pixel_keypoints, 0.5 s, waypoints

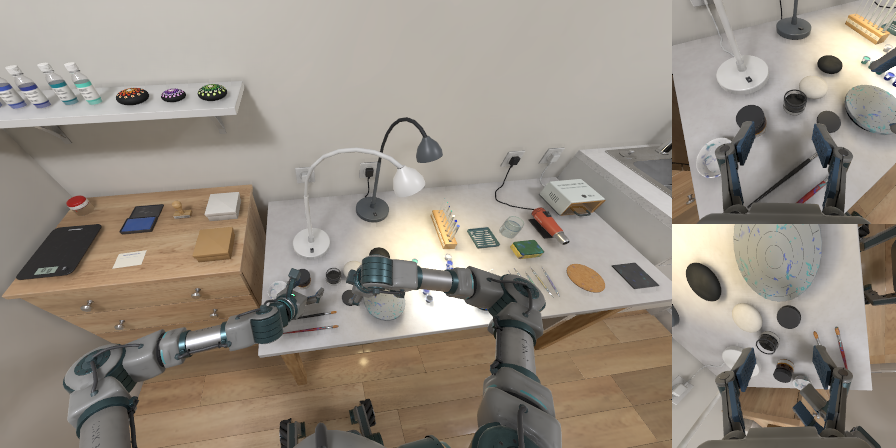R 62 192 771, -13 38 92, -27 88 -40, 72. L -84 195 795, 35 -17 92, 90 32 -28, 72. Camera 848, 0 -66 -75

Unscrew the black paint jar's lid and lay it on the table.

done
